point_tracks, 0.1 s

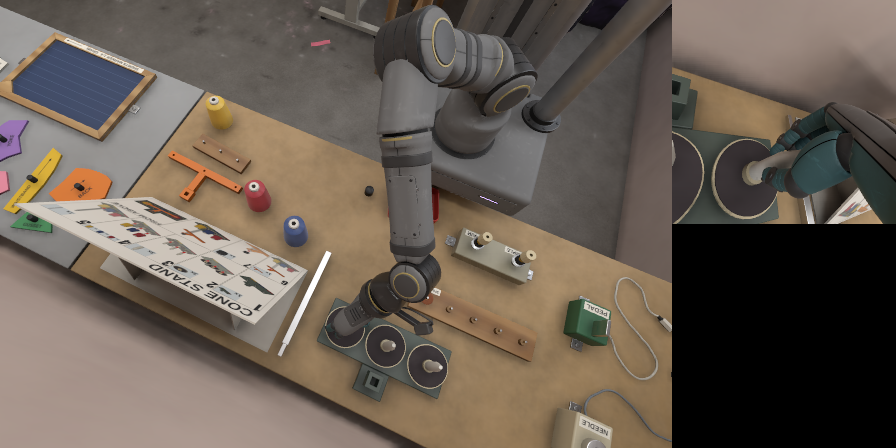R 23 199 659, -4 35 93, -89 41 -19, 12, tips 13 27 104, 18 51 105, 3 51 105. Base. Camera 761, 5 -36 -93
0: (351.9, 319.2, 0.546)
1: (353.7, 320.8, 0.662)
2: (339.4, 328.3, 0.655)
3: (0.013, 0.027, 0.104)
4: (0.018, 0.051, 0.105)
5: (0.003, 0.051, 0.105)
base: (0.000, 0.000, 0.000)

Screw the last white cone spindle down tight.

0: (352.2, 319.1, 0.546)
1: (351.4, 325.0, 0.658)
2: (341.2, 323.9, 0.658)
3: (0.014, 0.033, 0.102)
4: (0.017, 0.046, 0.104)
